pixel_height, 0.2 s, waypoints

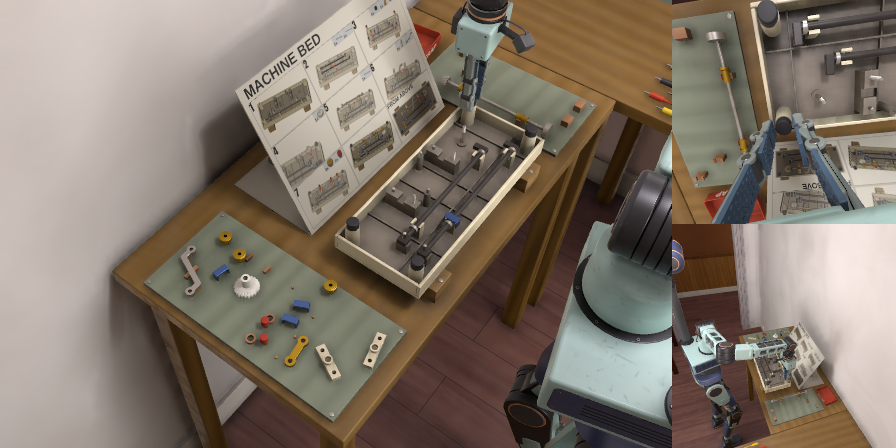R 239 989 1053, 0 100 1, -50 1 -87, 26. Base. Camera 1093, -1 79 61, 100 1 0

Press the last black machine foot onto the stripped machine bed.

R470093103499501500514 B500500500
